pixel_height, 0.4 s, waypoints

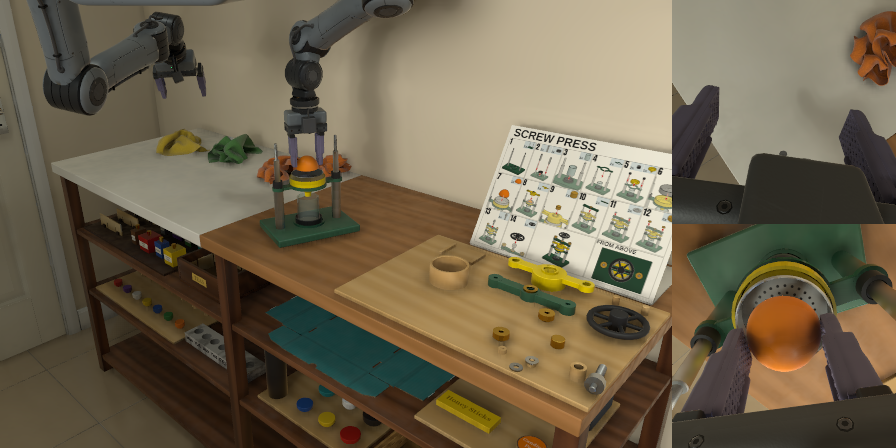R -80 460 1444, 0 100 -1, 96 0 27, 53. L -414 328 1654, -2 83 56, 100 -2 7, 94. Base. Camera 648, -1 40 92, 100 2 0

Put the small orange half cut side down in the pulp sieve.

R306161183501500500499 L183090320499499499500 B500500500
